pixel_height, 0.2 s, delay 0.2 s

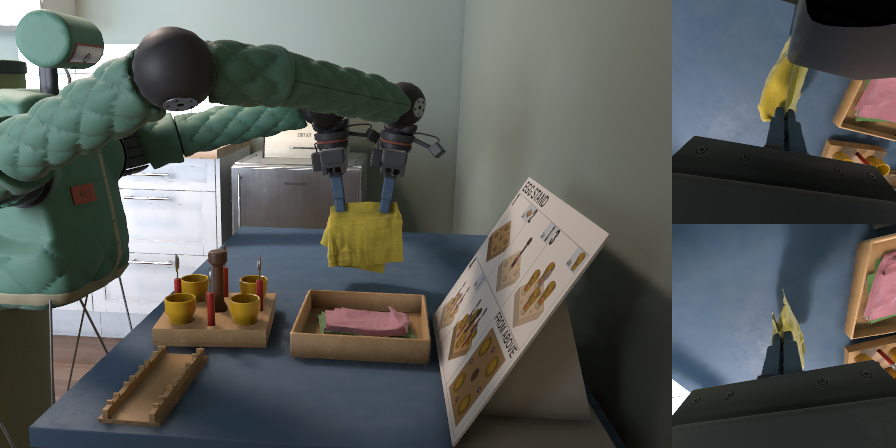R 104 250 1290, -14 99 1, -6 0 -100, 3. L 13 250 1296, 14 99 0, -6 0 -100, 3. Base. Camera 419, 0 22 98, 100 -2 0

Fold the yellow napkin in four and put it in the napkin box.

R384206169500500500497 L339204169500500500497 B500500500
